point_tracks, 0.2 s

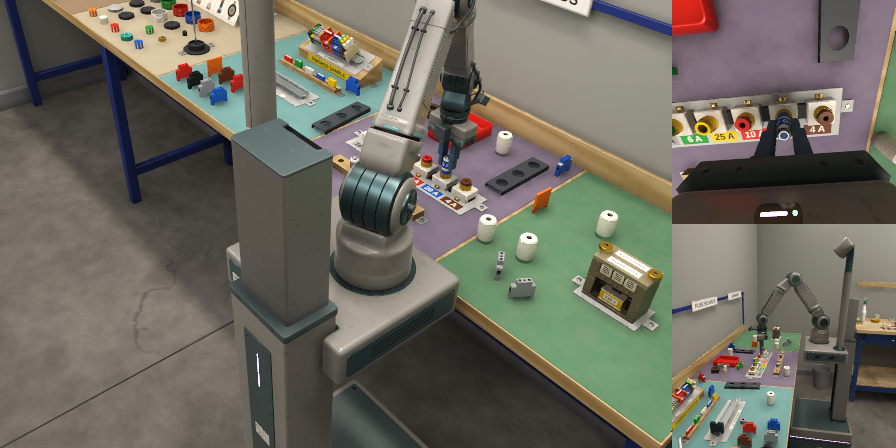R 267 -149 1651, -2 78 62, 64 49 -59, 20. Base. Camera 968, 3 -79 -62
0: (452.7, 117.0, 1.576)
1: (440.2, 157.3, 1.663)
2: (452.6, 164.6, 1.639)
base: (0.000, 0.000, 0.000)

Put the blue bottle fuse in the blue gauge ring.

0: (452.7, 117.0, 1.576)
1: (437.5, 155.7, 1.668)
2: (455.5, 166.3, 1.634)
